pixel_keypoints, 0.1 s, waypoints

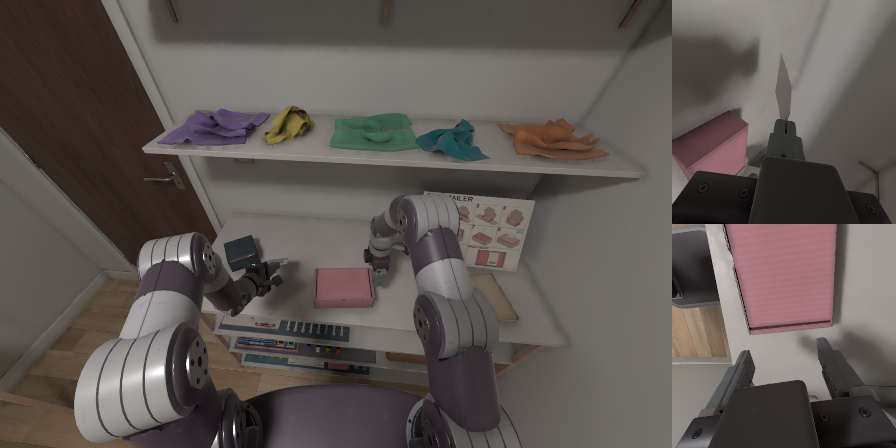R 137 170 852, 0 73 69, -9 -69 72, 76. L -209 143 831, 27 -24 93, -7 -97 -23, 0. Base. Camera 859, 0 -72 -70

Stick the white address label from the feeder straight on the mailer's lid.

R541535508540586508534552507 L428587501449562500449566497 B499500500
